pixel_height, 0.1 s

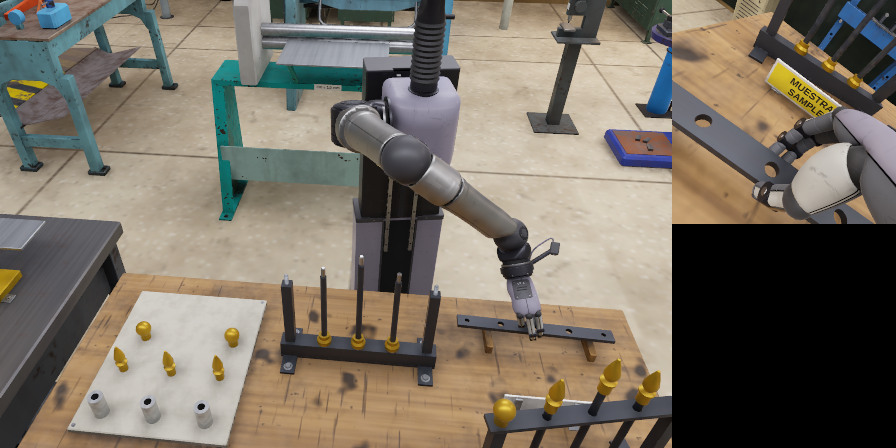R 414 859 753, 30 95 -4, -10 -1 -99, 24, tips 12 21 104, 19 58 105, 4 58 105, -8 35 47. Base. Camera 906, 0 61 79, 100 0 0

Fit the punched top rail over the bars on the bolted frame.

R515310095495501498485t503524492i499487496m500488495r500501499
